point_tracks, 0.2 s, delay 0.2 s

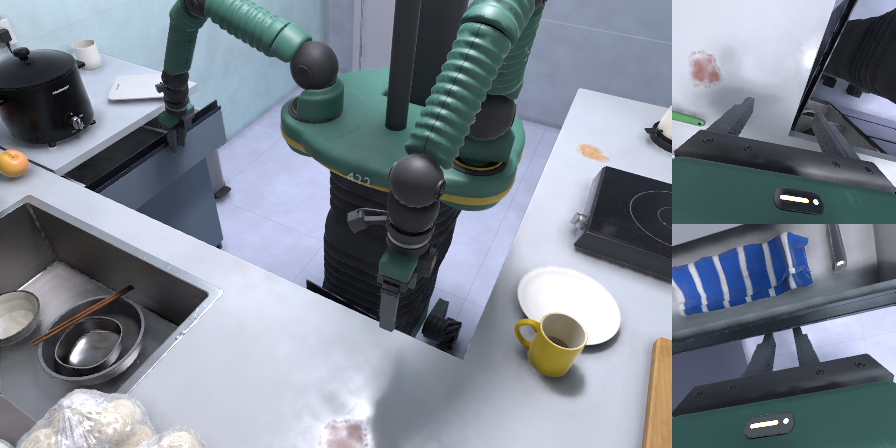R -512 -254 1579, -22 62 75, 50 -59 64, 29. L 107 132 835, -1 73 69, 45 -61 65, 90. Base. Camera 1669, 0 -73 -68
0: (175.6, 114.9, 1.489)
1: (171.1, 148.0, 1.564)
2: (181.8, 140.5, 1.595)
10: (404.8, 251.9, 0.752)
11: (408.7, 278.2, 0.871)
12: (385.2, 324.3, 0.799)
base: (0.000, 0.000, 0.000)

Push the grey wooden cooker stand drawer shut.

0: (156.0, 112.4, 1.511)
1: (147.4, 141.5, 1.588)
2: (158.5, 134.2, 1.619)
10: (404.2, 251.9, 0.752)
11: (408.3, 278.2, 0.871)
12: (384.7, 324.3, 0.799)
